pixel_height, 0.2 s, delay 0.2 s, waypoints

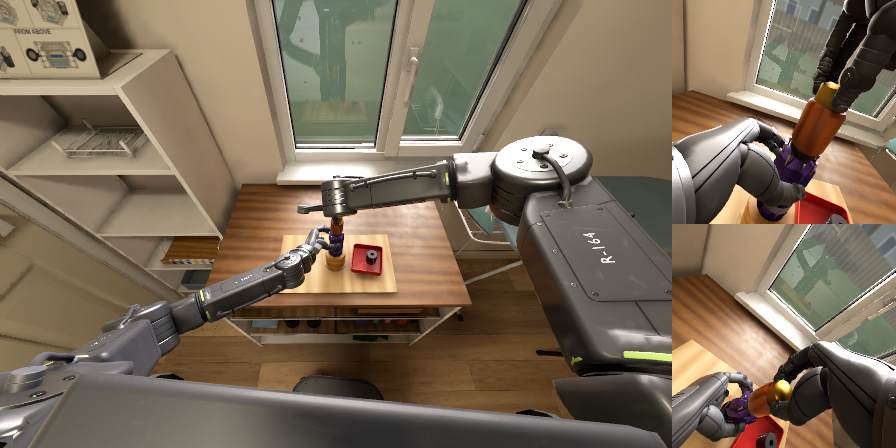R -1 496 410, 0 100 0, 6 0 100, 21, tips 8 21 104, 20 52 105, 6 57 106, -8 35 47, -18 35 43. L -6 599 409, 80 50 33, 39 0 -92, 40, tips 12 -10 104, 20 -63 105, 6 -63 105, -9 -36 47, -18 -35 42. Base. Head 5 52. Camera 761, 0 79 61, 100 0 0

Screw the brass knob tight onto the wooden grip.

R335216265500493500507t499496500i500504500m500504500r500499500l501499501 L333237162499499501486t503468492i498517496m500515495r500500500l501501501 B500499500
